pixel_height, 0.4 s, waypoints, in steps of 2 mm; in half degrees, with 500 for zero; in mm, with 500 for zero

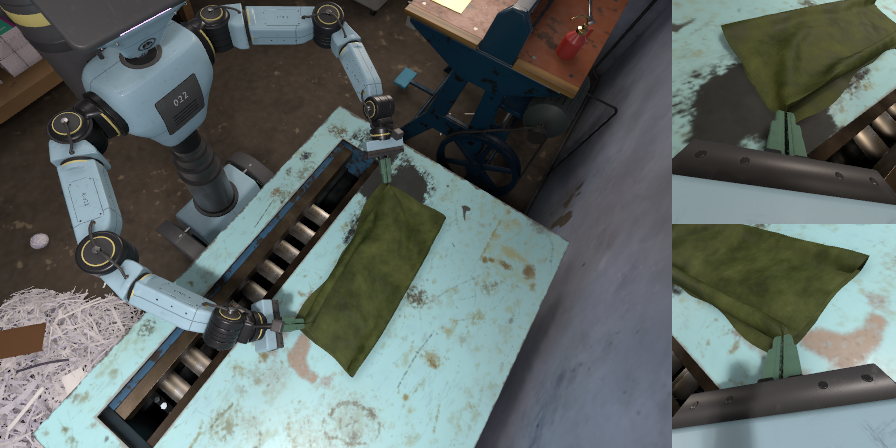R -50 933 130, 71 69 13, 19 -1 -98, 2. L 200 932 564, 18 64 -75, -97 0 -24, 2. Camera 1803, 4 91 40, 100 -5 0

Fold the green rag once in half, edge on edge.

R297324435500500500532 L386177436500499500532
